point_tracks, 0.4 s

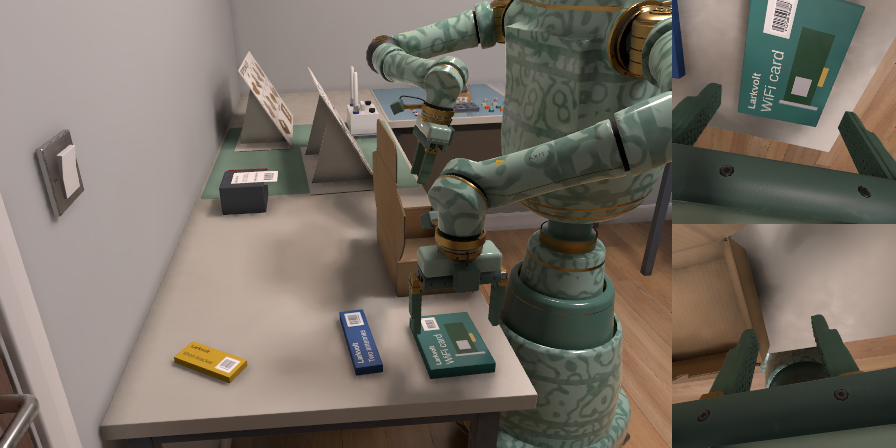R 184 -111 1220, -20 89 40, -11 -43 90, 50. L 180 145 835, 4 90 43, 99 -9 9, 110. Base. Camera 1370, -4 -90 -43
0: (433.5, 120.2, 1.172)
1: (422.5, 178.5, 1.189)
2: (414.8, 167.4, 1.252)
10: (458.4, 249.1, 0.783)
11: (495.8, 314.7, 0.841)
12: (412.2, 323.7, 0.830)
base: (0.000, 0.000, 0.000)

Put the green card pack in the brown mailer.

0: (433.6, 120.2, 1.172)
1: (422.6, 178.5, 1.189)
2: (414.8, 167.4, 1.252)
10: (454.6, 260.1, 0.817)
11: (490.9, 322.4, 0.874)
12: (410.2, 331.3, 0.863)
base: (0.000, 0.000, 0.001)
